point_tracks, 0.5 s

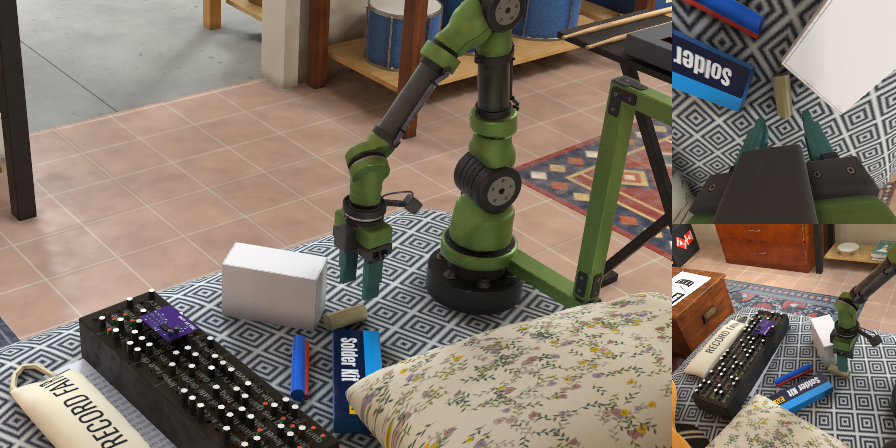R 38 97 1838, -5 87 49, -59 -42 69, 50. Camera 1624, 5 -87 -49
0: (362.6, 218.3, 1.779)
1: (371.2, 292.0, 1.814)
2: (345.4, 272.3, 1.862)

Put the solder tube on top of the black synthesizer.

0: (362.5, 242.4, 1.800)
1: (369.7, 315.2, 1.834)
2: (346.7, 294.4, 1.885)
